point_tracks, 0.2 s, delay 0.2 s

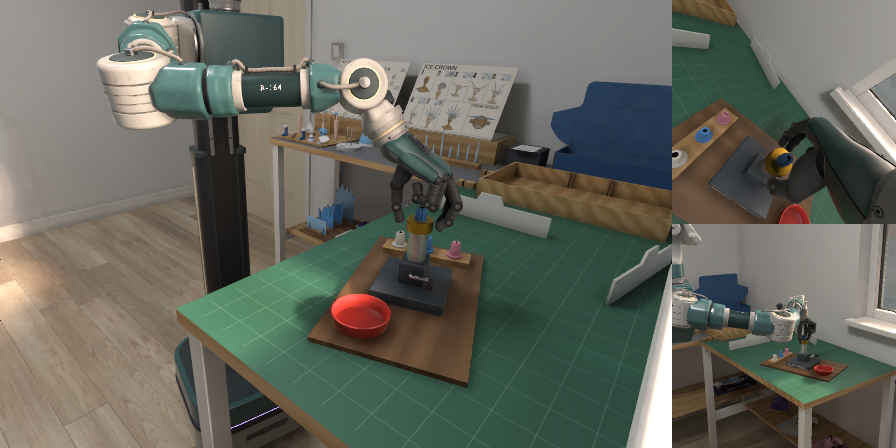R 136 -10 651, -3 92 40, 96 14 -26, 49, tips 15 15 124, 24 79 125, 6 79 125, -10 41 60, -22 40 56. Camera 1179, 4 -92 -39
0: (428.0, 142.5, 0.603)
1: (397.8, 214.0, 0.660)
2: (441.3, 219.7, 0.642)
3: (0.015, 0.015, 0.124)
4: (0.024, 0.079, 0.125)
5: (0.006, 0.079, 0.125)
6: (-0.010, 0.041, 0.060)
7: (-0.022, 0.040, 0.056)

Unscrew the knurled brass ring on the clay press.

0: (428.6, 142.5, 0.603)
1: (406.1, 209.4, 0.679)
2: (433.7, 224.6, 0.623)
3: (0.016, 0.014, 0.124)
4: (0.023, 0.079, 0.125)
5: (0.007, 0.079, 0.125)
6: (-0.010, 0.041, 0.064)
7: (-0.022, 0.040, 0.058)
